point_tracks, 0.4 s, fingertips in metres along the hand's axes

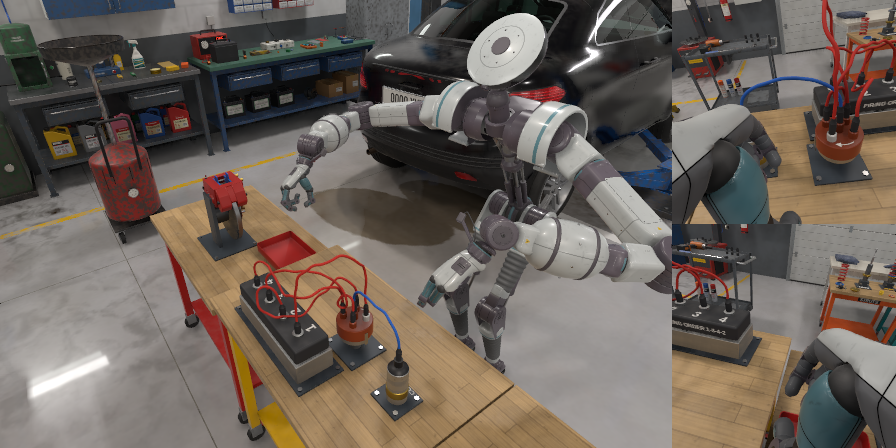R -132 -55 1655, 25 95 16, -86 30 -42, 16, tips 24 33 133, 26 84 135, 9 54 93. L 261 198 1204, -25 65 72, 68 -41 61, 37, tips 21 -19 143, 22 -98 144, 8 -55 93. Base. Camera 1009, -4 -85 -52
0: (291.6, 177.6, 1.635)
1: (304.2, 207.2, 1.662)
2: (295.8, 209.8, 1.647)
3 thumb: (0.024, 0.033, 0.133)
4 index: (0.026, 0.084, 0.135)
5 middle: (0.009, 0.054, 0.093)
10: (449.4, 270.0, 1.118)
11: (435.7, 289.8, 1.221)
12: (424.3, 300.4, 1.186)
13 thumb: (0.021, -0.019, 0.143)
14 index: (0.022, -0.098, 0.144)
15 middle: (0.008, -0.055, 0.093)
base: (0.000, 0.000, 0.000)

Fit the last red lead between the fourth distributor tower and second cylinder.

0: (291.6, 177.6, 1.635)
1: (304.2, 207.2, 1.663)
2: (295.7, 209.9, 1.647)
4 index: (0.025, 0.084, 0.135)
10: (459.7, 283.2, 1.089)
11: (450.2, 304.1, 1.190)
12: (436.1, 314.3, 1.159)
13 thumb: (0.022, -0.017, 0.143)
14 index: (0.022, -0.098, 0.145)
